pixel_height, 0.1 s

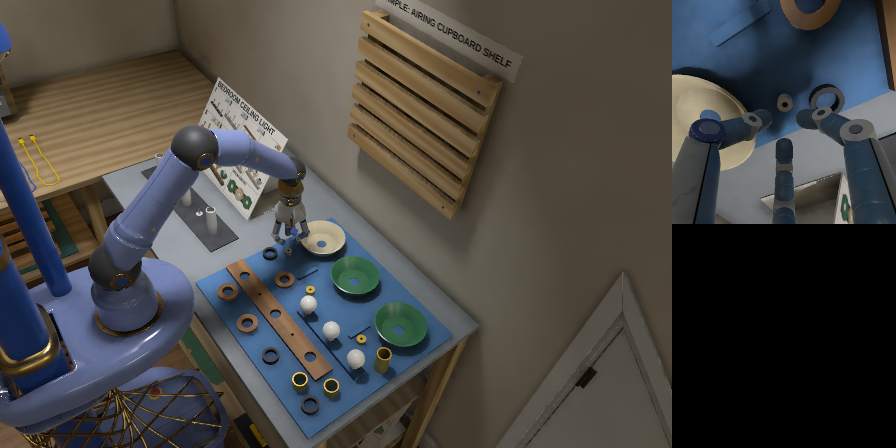R -43 1122 1072, -1 100 0, -94 0 34, 27, tips 0 -22 147, 19 11 146, -18 11 147. Base. Camera 1200, 6 70 71, 100 -8 0

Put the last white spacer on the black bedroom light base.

R288238070500500500501t500501500i500500501m500500500 B500500500
